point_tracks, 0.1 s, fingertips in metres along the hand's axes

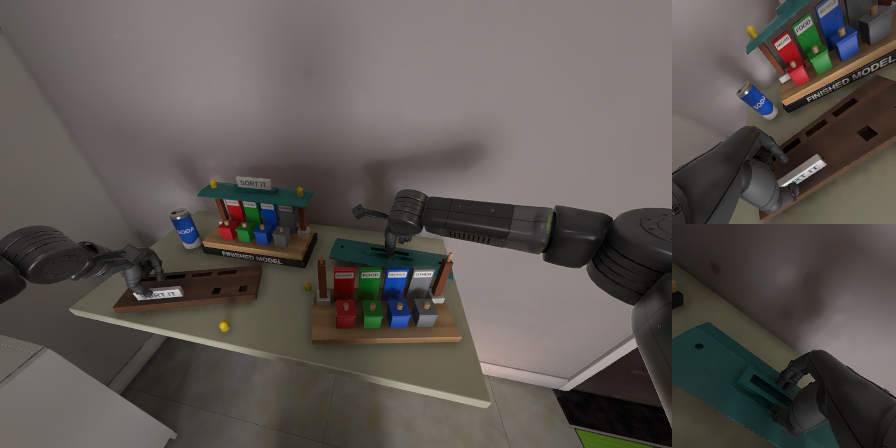R 154 75 641, 0 82 58, 24 -56 79, 22, tips 15 27 124, 23 64 125, 6 64 125, -10 41 57, -22 41 52. L -443 145 542, 0 82 58, 11 57 -81, 18, tips 15 -24 124, 15 -70 125, 7 -43 74, -10 -40 66, -21 -40 59. Base. Camera 501, 0 -81 -58
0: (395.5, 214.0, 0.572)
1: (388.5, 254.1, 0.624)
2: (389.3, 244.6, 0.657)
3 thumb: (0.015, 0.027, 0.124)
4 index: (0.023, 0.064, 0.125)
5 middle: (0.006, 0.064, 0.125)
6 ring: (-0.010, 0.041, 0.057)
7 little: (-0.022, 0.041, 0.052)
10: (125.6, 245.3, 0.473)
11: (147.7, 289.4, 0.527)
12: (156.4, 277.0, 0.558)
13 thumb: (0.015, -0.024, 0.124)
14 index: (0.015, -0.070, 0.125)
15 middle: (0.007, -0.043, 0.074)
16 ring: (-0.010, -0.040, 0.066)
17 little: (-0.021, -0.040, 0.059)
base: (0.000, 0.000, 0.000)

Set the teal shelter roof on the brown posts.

0: (397.8, 199.2, 0.537)
1: (390.5, 241.3, 0.596)
2: (390.8, 235.1, 0.617)
3 thumb: (0.016, 0.040, 0.121)
4 index: (0.022, 0.057, 0.123)
5 middle: (0.006, 0.058, 0.123)
7 little: (-0.021, 0.041, 0.052)
10: (125.5, 245.4, 0.473)
11: (147.6, 289.5, 0.527)
12: (156.3, 277.1, 0.558)
14 index: (0.014, -0.069, 0.125)
15 middle: (0.007, -0.044, 0.073)
17 little: (-0.021, -0.040, 0.058)
